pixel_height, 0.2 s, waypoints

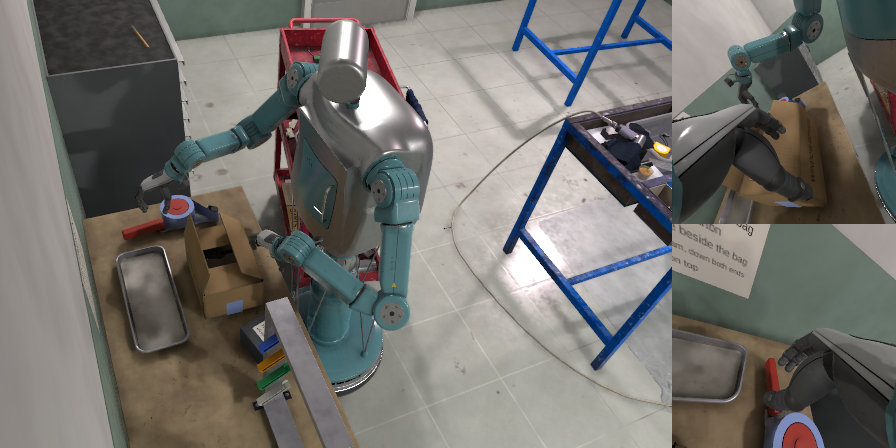R -403 1377 1270, -2 98 -21, -100 -1 5, 44, tips 15 17 125, 21 76 125, 4 77 126. L -45 1332 1080, -4 99 16, 72 14 -67, 85, tips 15 3 124, 21 -97 125, 4 -97 125. Base. Camera 1526, 8 73 67, 99 -11 0

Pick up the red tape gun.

R150211120500552499499t500500500i500500500m500500500 L268255195500500500499t500500500i500500500m500500500 B500500500
